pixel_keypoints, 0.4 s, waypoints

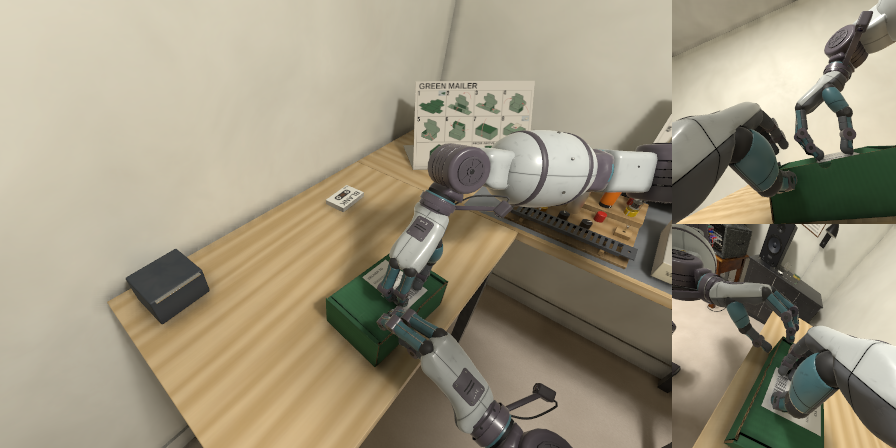R 145 130 654, 0 77 64, -74 43 -52, 31, tips 24 32 153, 30 84 155, 6 83 154. L 114 191 583, -52 -15 84, 48 76 43, 42, tips 21 -27 153, 29 -89 154, 6 -89 154. Base. Camera 615, 0 -77 -64

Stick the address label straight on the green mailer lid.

R564515542566571536548592533t498498501i500500500m500500500 L617708356568690393546625384t500516500i500484500m500484500
